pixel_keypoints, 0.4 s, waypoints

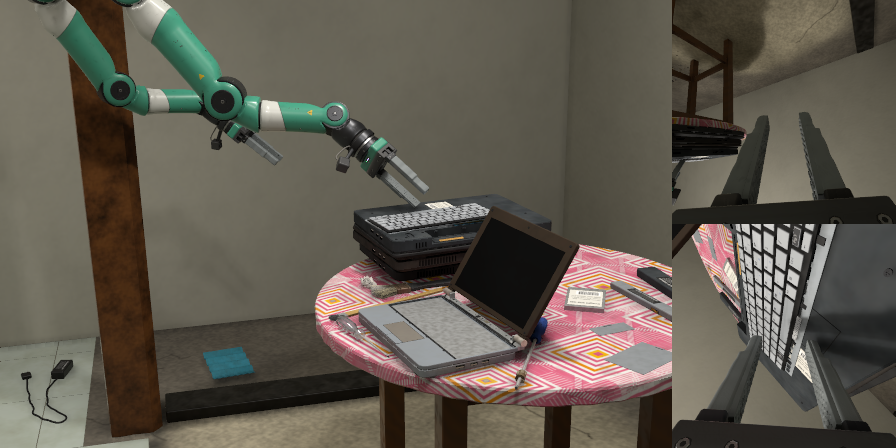R 172 -61 1885, 72 67 -17, -26 49 83, 46. L -160 -175 2391, 78 63 2, 23 -31 92, 31. Base. Camera 621, -3 -96 -28

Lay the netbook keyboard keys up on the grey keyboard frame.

R536392507583433505573459504 L404359500 B500500500
